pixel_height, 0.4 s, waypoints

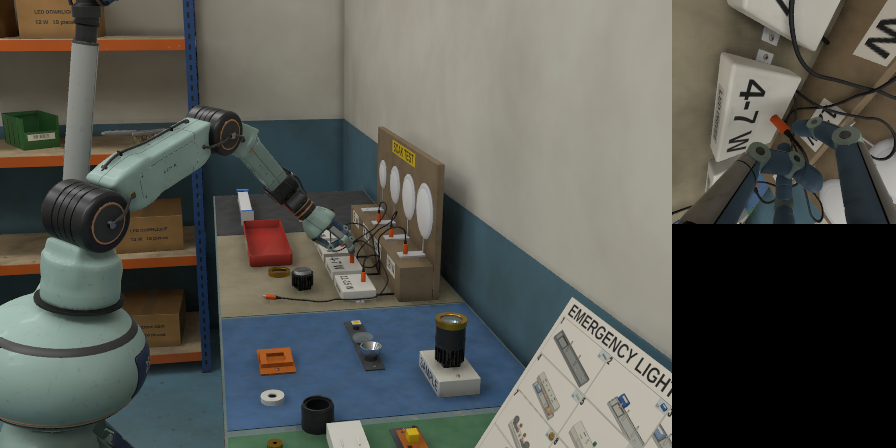R 33 610 1887, 71 71 1, 71 -71 -1, 29, tips 0 28 101, 18 9 144, -16 9 144. Base. Camera 673, 0 27 96, 100 0 0

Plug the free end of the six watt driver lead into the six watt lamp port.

R347250062500500500498t500500502i497499502m500500502 B500499500
